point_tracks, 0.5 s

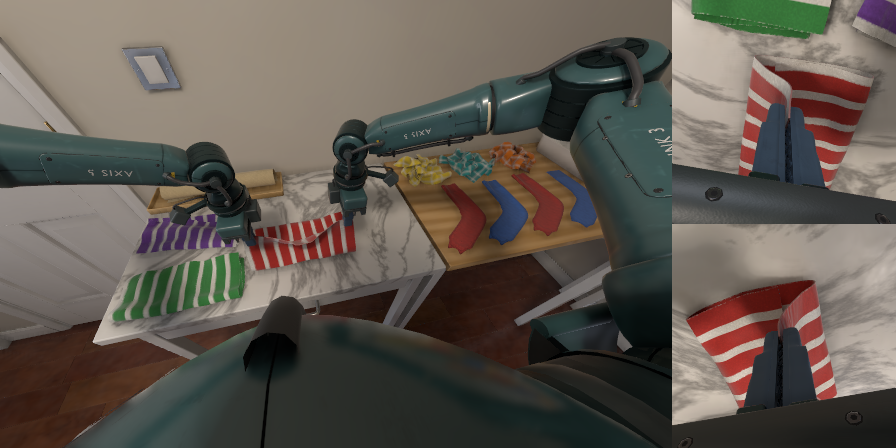R 28 -10 558, -1 65 76, 20 75 -63, 2. L -197 35 518, 0 59 81, -20 -79 58, 2. Base. Head -11 49. Camera 1354, 0 -66 -75
0: (348.9, 180.8, 0.466)
1: (345.3, 215.6, 0.564)
2: (347.4, 222.1, 0.551)
10: (230.1, 204.1, 0.421)
11: (249.7, 234.5, 0.524)
12: (249.5, 242.4, 0.511)
base: (0.000, 0.000, 0.000)
head: (-0.200, 0.850)

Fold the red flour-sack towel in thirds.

0: (341.0, 170.0, 0.520)
1: (340.1, 207.5, 0.610)
2: (341.9, 212.8, 0.593)
10: (235.7, 188.5, 0.477)
11: (252.2, 224.9, 0.568)
12: (251.6, 231.2, 0.552)
